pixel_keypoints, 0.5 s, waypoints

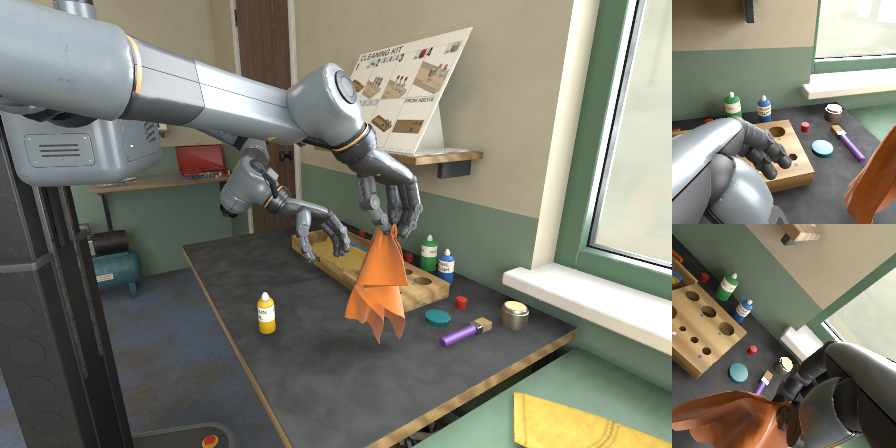R 77 8 574, 7 98 20, 83 -17 53, 0, tips 17 52 117, 25 63 124, 6 65 124, -14 60 121. L -18 56 749, 34 91 -24, -83 17 -52, 62, tips 17 -7 124, 27 -86 125, 6 -86 125, -16 -86 121. Camera 417, -1 -96 -29

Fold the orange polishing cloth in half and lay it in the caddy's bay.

R537351508539468498549465498t505521487i498477491m500491497r500500500 L469491534476564507506552503t500500500i500500500m500500501r500500500
